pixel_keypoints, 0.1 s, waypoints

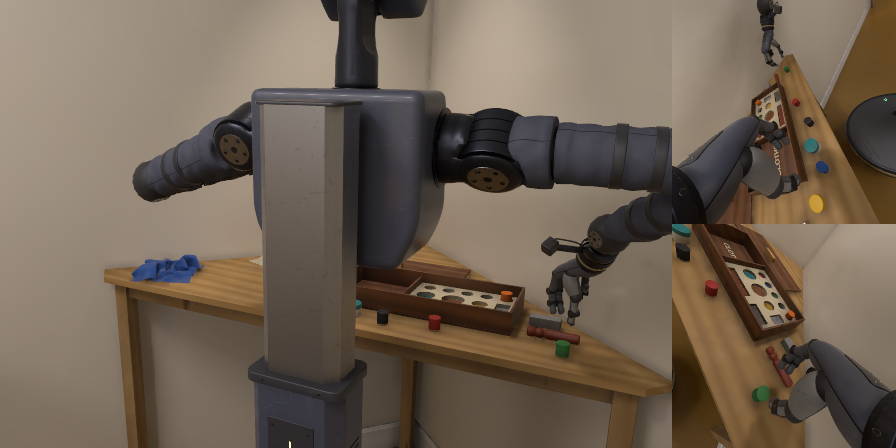R 467 183 1204, -1 97 24, -9 -24 97, 43, tips 15 18 124, 24 76 125, 6 76 125, -10 40 66, -21 39 59. L -25 25 1409, -1 97 24, -96 -8 26, 46, tips 15 -16 124, 23 -77 126, 6 -77 125, -10 -40 66, -21 -39 60. Base. Camera 550, 1 -97 -24

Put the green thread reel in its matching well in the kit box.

R732565498733656501720639496t500500500i500500500m500500500r500500500l501500499 L489440500478512500501516501t500500500i500500500m500500500r500500500l500500500 B500500500
